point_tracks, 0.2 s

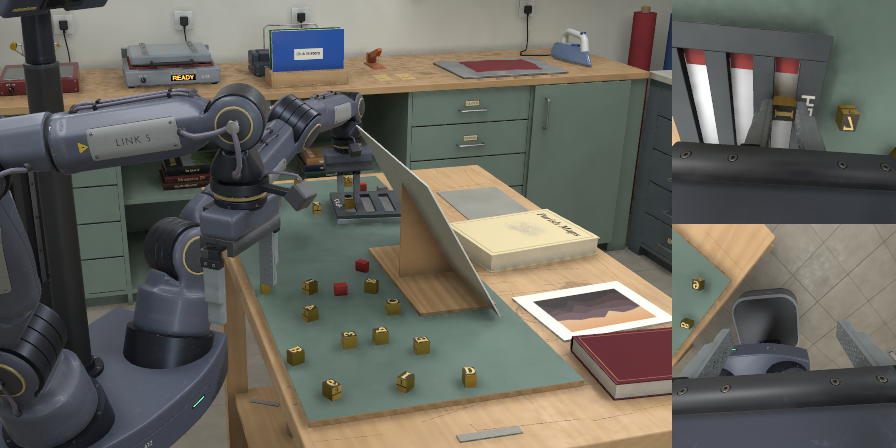R -114 86 1064, 0 93 36, -43 32 -84, 110. L 31 -62 2055, 4 93 37, -99 7 -9, 23. Base. Camera 1587, 0 -93 -36
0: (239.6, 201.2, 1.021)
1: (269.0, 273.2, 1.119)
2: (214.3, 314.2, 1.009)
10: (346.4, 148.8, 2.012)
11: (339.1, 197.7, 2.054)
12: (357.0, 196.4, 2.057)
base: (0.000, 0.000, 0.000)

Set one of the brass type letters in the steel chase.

0: (239.4, 201.1, 1.021)
1: (269.0, 273.1, 1.119)
2: (214.2, 314.1, 1.009)
10: (348.8, 149.8, 2.013)
11: (344.3, 198.3, 2.055)
12: (352.6, 198.0, 2.057)
